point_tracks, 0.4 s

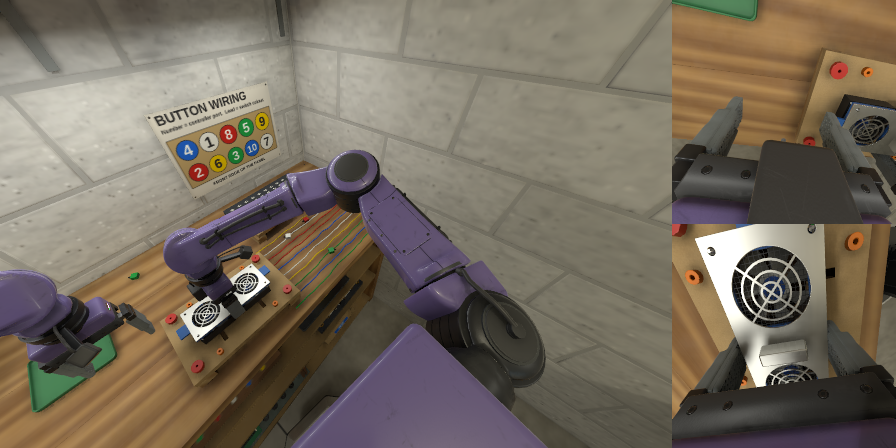R -277 193 575, 0 69 72, 74 49 -47, 87. L -434 246 448, 0 69 72, 68 -53 51, 94. Base. Camera 629, 0 -69 -72
0: (207.8, 273.5, 0.488)
1: (216.7, 285.2, 0.600)
2: (238.1, 312.2, 0.550)
10: (65.9, 323.9, 0.361)
11: (149.3, 324.0, 0.477)
12: (82.5, 370.5, 0.419)
base: (0.000, 0.000, 0.000)

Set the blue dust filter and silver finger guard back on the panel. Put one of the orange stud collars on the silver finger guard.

0: (209.6, 276.1, 0.496)
1: (219.0, 288.3, 0.605)
2: (238.3, 312.6, 0.560)
10: (65.7, 324.1, 0.361)
11: (149.2, 324.1, 0.477)
12: (82.4, 370.6, 0.419)
